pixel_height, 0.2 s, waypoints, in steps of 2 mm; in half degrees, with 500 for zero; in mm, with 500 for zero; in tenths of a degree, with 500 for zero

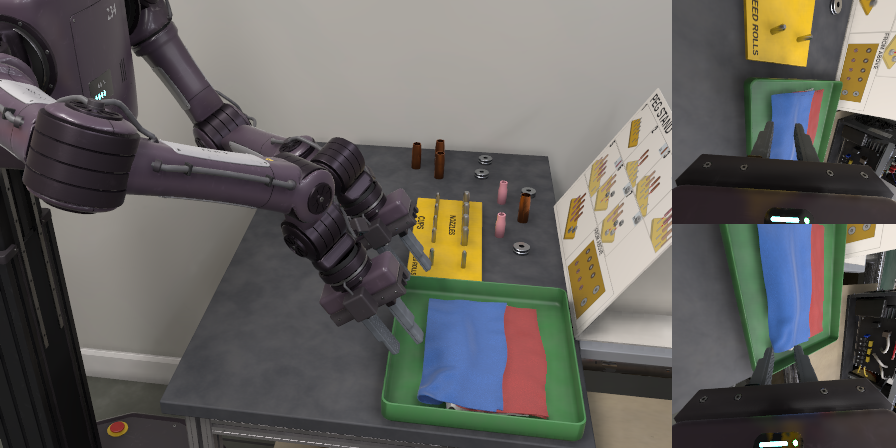R 89 681 841, 58 81 -10, 80 -59 -13, 28. L 119 681 1016, 58 81 -10, 80 -59 -14, 29. Base. Camera 1604, 0 51 86, 100 1 0

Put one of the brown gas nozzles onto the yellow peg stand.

R393328469501500503503 L404258469501500504503 B500500500
